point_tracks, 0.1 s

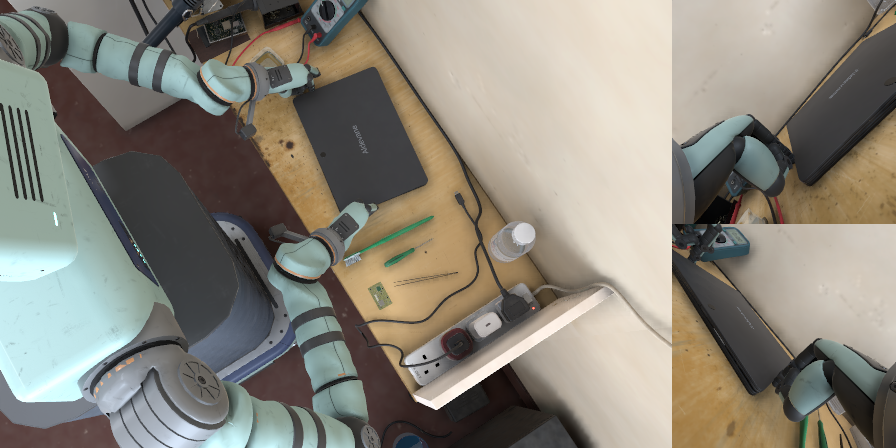R 48 -19 1253, 31 -9 95, 68 -68 -28, 0, tips 18 37 68, 14 41 105, 5 37 62. L -47 -251 1300, 37 2 93, -85 41 33, 0, tips 18 -37 67, 15 -39 104, 5 -37 62. Base. Camera 1242, 0 -19 -98
0: (342.0, 217.9, 1.139)
1: (358.3, 216.2, 1.256)
2: (366.0, 208.5, 1.250)
3: (0.018, 0.037, 0.068)
4: (0.014, 0.041, 0.105)
5: (0.005, 0.037, 0.062)
10: (280.6, 72.0, 1.188)
11: (305.1, 88.8, 1.303)
12: (314.2, 83.6, 1.296)
13: (0.018, -0.037, 0.067)
14: (0.015, -0.039, 0.104)
15: (0.005, -0.037, 0.062)
base: (0.000, 0.000, 0.000)

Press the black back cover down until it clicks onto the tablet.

0: (342.6, 219.7, 1.138)
1: (358.6, 217.5, 1.255)
2: (366.3, 209.8, 1.249)
4: (0.014, 0.046, 0.106)
10: (279.6, 70.2, 1.188)
11: (304.4, 87.5, 1.303)
12: (313.4, 82.2, 1.296)
14: (0.015, -0.038, 0.104)
